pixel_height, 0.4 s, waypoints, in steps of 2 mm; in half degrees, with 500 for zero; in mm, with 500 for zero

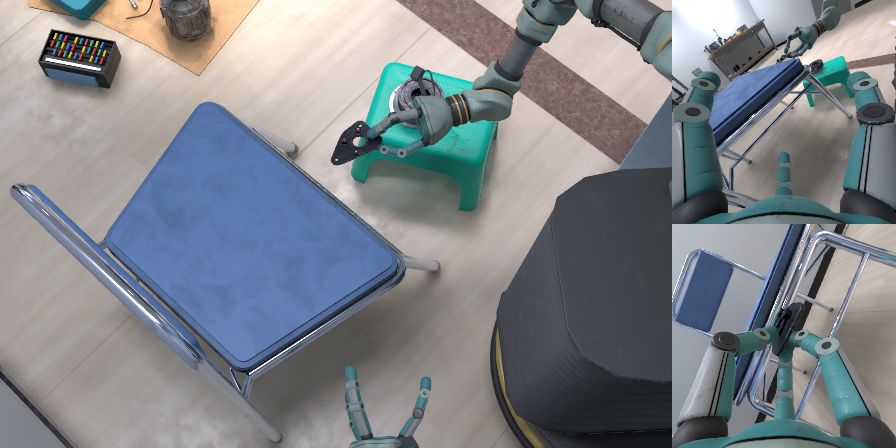R 75 1444 770, -95 9 -31, 9 100 1, 4, tips 0 -16 145, 4 5 144, -6 6 142. L 67 1405 290, -3 7 100, 100 -1 3, 142, tips 0 82 147, 71 -41 147, -71 -41 147. Camera 1878, 0 92 38, 100 0 0

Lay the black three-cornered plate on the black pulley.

R390108189500561495528t499531479i473474469m529481472 L375385236500500500500
